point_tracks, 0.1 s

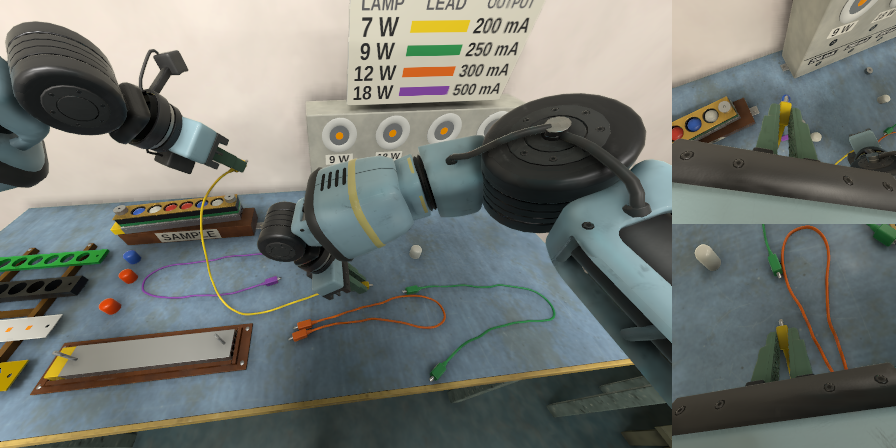R 49 123 471, 61 53 59, 5 71 -70, 12. L -184 -110 412, 33 12 94, 86 37 -35, 12. Base. Head 0 46. Camera 460, 0 -70 -72
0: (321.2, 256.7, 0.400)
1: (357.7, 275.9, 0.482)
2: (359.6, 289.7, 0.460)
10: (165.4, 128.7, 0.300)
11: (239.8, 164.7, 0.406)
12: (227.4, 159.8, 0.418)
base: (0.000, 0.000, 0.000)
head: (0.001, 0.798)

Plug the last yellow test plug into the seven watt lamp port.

0: (326.6, 242.4, 0.364)
1: (364.3, 265.1, 0.446)
2: (366.9, 273.9, 0.432)
10: (163.4, 128.0, 0.299)
11: (235.4, 162.9, 0.409)
12: (227.4, 160.0, 0.415)
